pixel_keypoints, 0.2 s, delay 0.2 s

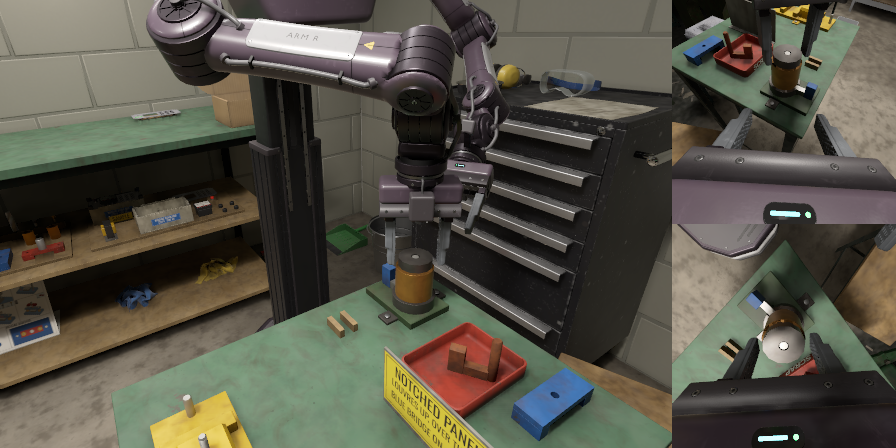R 121 47 613, 4 90 44, 100 0 -9, 63. L 190 -6 716, -41 83 -39, -85 -19 48, 78. Base. Camera 1197, -4 -89 -44

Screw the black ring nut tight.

R582433500561561452594530547 L625416500 B500500500
